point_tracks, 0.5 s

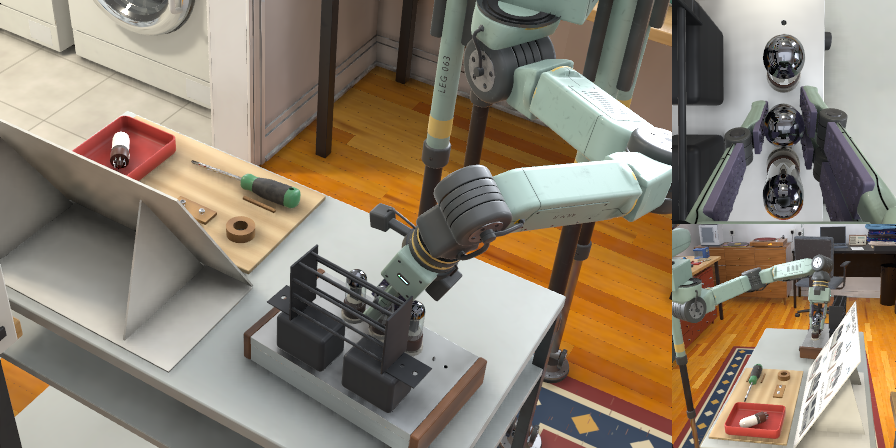R 60 105 1331, -37 51 78, 60 -50 62, 26. Base. Camera 1037, 4 -76 -65
0: (422.0, 259.4, 1.238)
1: (370.9, 314.5, 1.317)
2: (391.5, 294.5, 1.346)
base: (0.000, 0.000, 0.000)

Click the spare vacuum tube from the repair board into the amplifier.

0: (422.4, 257.6, 1.237)
1: (366.5, 317.2, 1.309)
2: (395.7, 289.3, 1.350)
